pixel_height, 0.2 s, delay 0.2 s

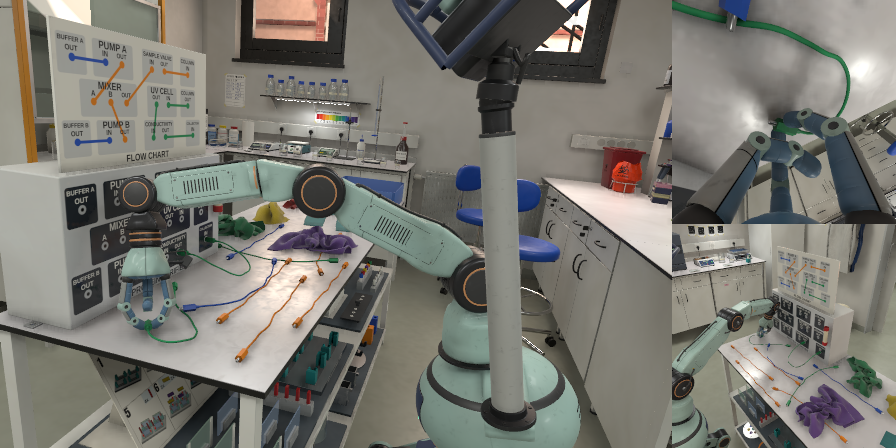R -334 436 782, 13 95 -30, 35 -33 -88, 19, tips 0 29 102, 12 1 143, -12 -1 143. Base. Camera 455, 2 25 97, 100 -8 0

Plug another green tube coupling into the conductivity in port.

R147326012500500500497t500499501i479496487m521499489
